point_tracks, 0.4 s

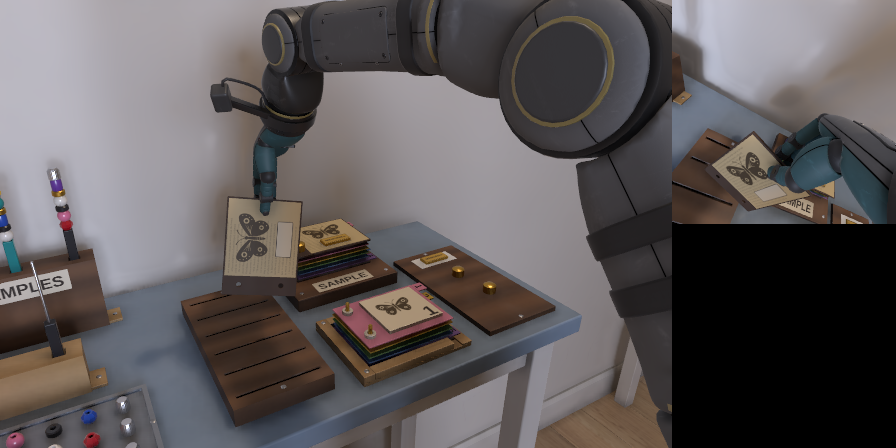R -91 -24 652, -9 98 18, -25 -19 95, 0, tips 13 32 104, 18 43 105, 3 43 105. Base. Camera 399, -2 -92 -40
0: (269.5, 108.1, 0.631)
1: (264.4, 205.6, 0.643)
2: (262.6, 203.1, 0.662)
3: (0.013, 0.032, 0.104)
4: (0.018, 0.043, 0.105)
5: (0.003, 0.043, 0.105)
base: (0.000, 0.000, 0.000)

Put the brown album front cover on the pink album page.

0: (343.1, 126.5, 0.649)
1: (312.2, 214.6, 0.627)
2: (313.5, 216.8, 0.647)
3: (0.014, 0.041, 0.100)
4: (0.017, 0.037, 0.103)
5: (0.003, 0.040, 0.104)
